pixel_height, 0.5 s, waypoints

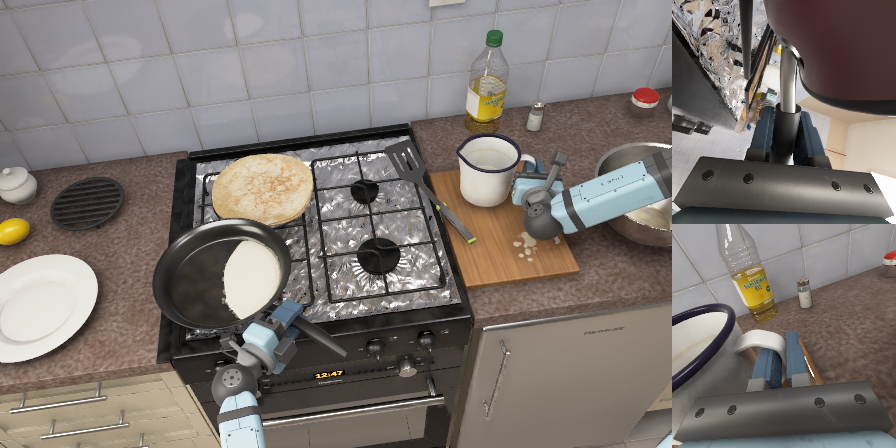R 369 903 938, 10 8 99, 99 7 -11, 10. L -145 909 587, 54 3 84, -16 -98 14, 24. Camera 998, -5 75 66, 100 7 0

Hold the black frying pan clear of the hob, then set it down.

R530170086501500502490 L293312091502500502476
